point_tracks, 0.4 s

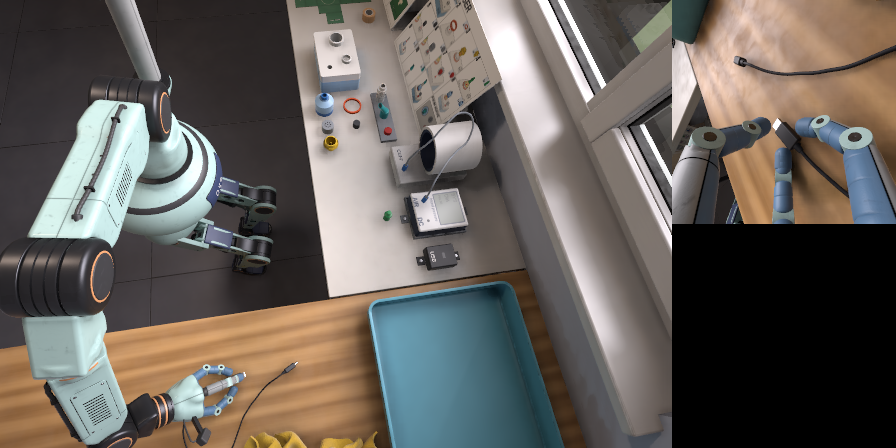R -245 369 809, 63 -1 77, -68 47 56, 29, tips 0 -23 147, 19 10 146, -20 10 146. Base. Camera 913, 3 -33 -94
0: (180.8, 400.7, 0.716)
1: (236.3, 377.7, 0.795)
2: (225.6, 382.2, 0.823)
3: (0.000, -0.023, 0.147)
4: (0.019, 0.010, 0.146)
5: (-0.020, 0.010, 0.146)
base: (0.000, 0.000, 0.000)

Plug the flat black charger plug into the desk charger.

0: (182.0, 399.9, 0.721)
1: (233.8, 378.4, 0.809)
2: (229.4, 380.2, 0.820)
3: (0.000, -0.003, 0.140)
4: (-0.002, -0.001, 0.136)
5: (0.001, -0.001, 0.136)
